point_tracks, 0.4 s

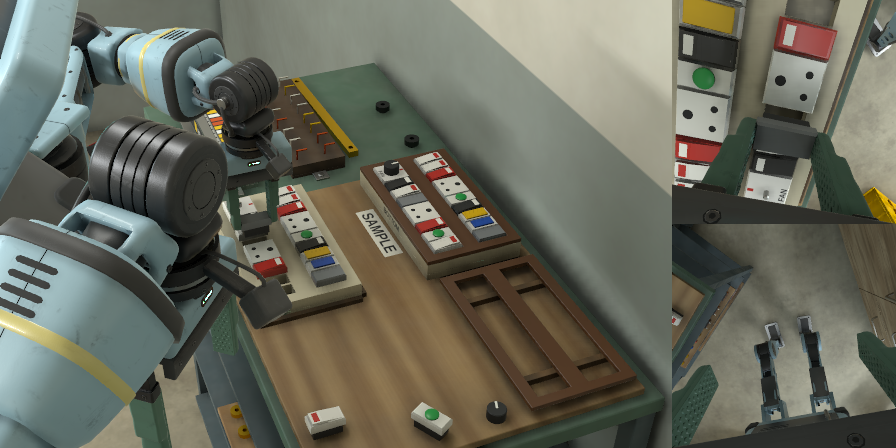R -114 133 779, 2 79 61, -34 58 -74, 110. L -119 -12 1414, 1 80 60, -94 22 -27, 44. Base. Camera 934, -2 -80 -60
0: (174.1, 274.8, 0.706)
1: (226.4, 335.3, 0.827)
2: (153.3, 449.8, 0.730)
10: (247.5, 145.3, 1.342)
11: (232.0, 219.9, 1.405)
12: (274.0, 210.3, 1.423)
base: (0.000, 0.000, 0.000)

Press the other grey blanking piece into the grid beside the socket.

0: (174.3, 274.8, 0.706)
1: (226.5, 335.3, 0.827)
2: (153.5, 449.8, 0.730)
10: (248.4, 157.8, 1.354)
11: (236.2, 230.4, 1.419)
12: (271.3, 222.3, 1.434)
